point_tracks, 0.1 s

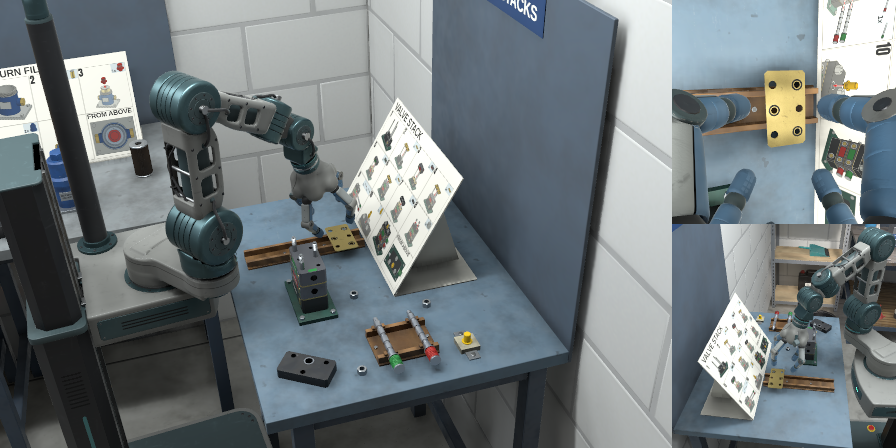R -16 -24 1831, 29 64 71, 85 17 -50, 86, tips 0 -53 158, 53 0 157, 0 53 157, -53 0 157. Base. Camera 1080, -5 -84 -54
0: (311.8, 176.5, 1.746)
1: (308.5, 208.6, 1.858)
2: (348.0, 216.3, 1.805)
3: (0.000, -0.053, 0.158)
4: (0.053, 0.000, 0.157)
5: (0.000, 0.053, 0.157)
6: (-0.053, 0.000, 0.157)
base: (0.000, 0.000, 0.000)

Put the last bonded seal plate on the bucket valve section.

0: (313.0, 181.7, 1.757)
1: (310.7, 212.2, 1.871)
2: (349.9, 219.8, 1.818)
4: (0.052, 0.000, 0.157)
5: (0.000, 0.052, 0.157)
